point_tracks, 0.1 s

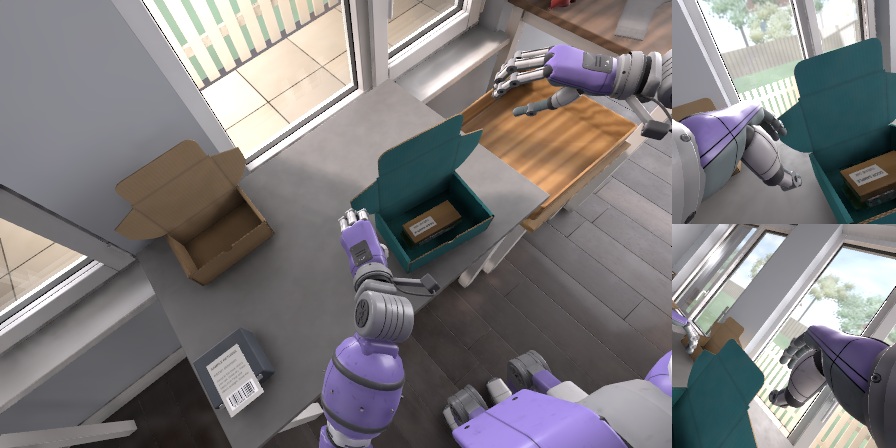R 301 -213 584, -53 13 84, -79 -44 -43, 45, tips 15 17 124, 21 76 125, 4 77 125, -13 77 121. L 74 20 691, 23 -10 97, 50 86 -3, 65, tips 15 -7 125, 21 -87 125, 4 -87 125, -13 -87 121. Base. Camera 795, -14 -44 -89
0: (591.0, 62.3, 0.483)
1: (520.5, 110.0, 0.598)
2: (499.1, 87.6, 0.570)
3: (0.015, 0.017, 0.124)
4: (0.021, 0.076, 0.125)
5: (0.004, 0.077, 0.125)
6: (-0.013, 0.077, 0.121)
10: (362.8, 241.9, 0.575)
11: (382.1, 251.1, 0.690)
12: (361.0, 215.0, 0.693)
13: (0.015, -0.007, 0.125)
14: (0.021, -0.087, 0.125)
15: (0.004, -0.087, 0.125)
16: (-0.013, -0.087, 0.121)
base: (0.000, 0.000, 0.000)

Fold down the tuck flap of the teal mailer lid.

0: (566.0, 69.3, 0.485)
1: (492.5, 108.9, 0.595)
2: (475.3, 83.0, 0.560)
3: (0.015, 0.017, 0.125)
10: (347.5, 247.9, 0.569)
11: (367.8, 248.6, 0.687)
12: (346.5, 212.5, 0.680)
15: (0.004, -0.086, 0.125)
